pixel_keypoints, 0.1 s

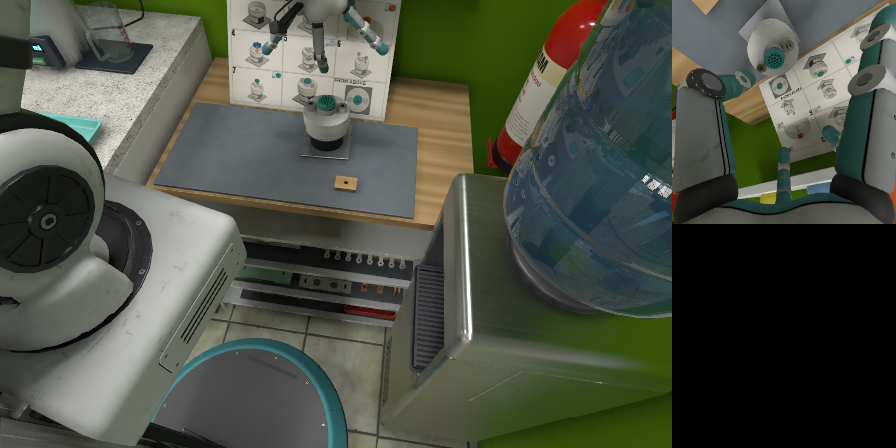R -18 -357 743, 10 25 96, 8 -97 24, 109, tips 0 -63 146, 111 -36 131, 37 51 147, -37 50 146, -109 -35 132. Base. Camera 704, 2 -55 -83

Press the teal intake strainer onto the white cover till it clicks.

R477142477487259491492162476t500501500i502499498m500500500r500500500l496499496
